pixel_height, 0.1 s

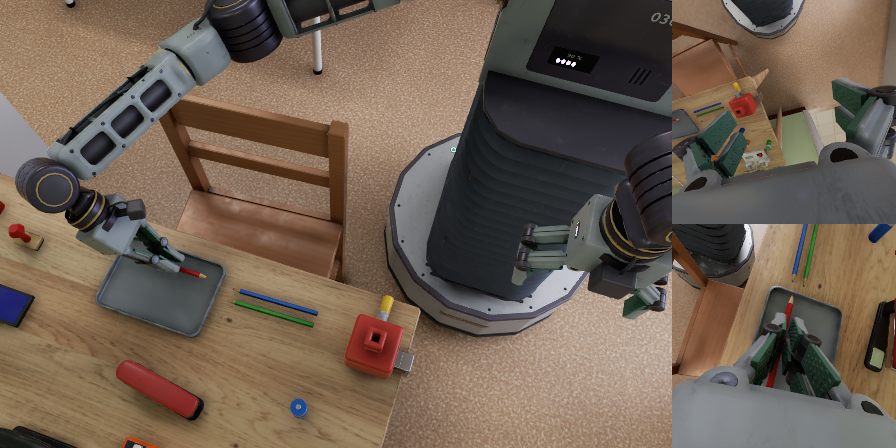R -296 928 350, 55 81 -20, -30 -3 -95, 7. L 270 628 210, 0 100 0, 95 0 -32, 112. Camera 987, 0 91 41, 100 0 0

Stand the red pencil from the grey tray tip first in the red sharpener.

R172252098482478506493 L574280360500500500500
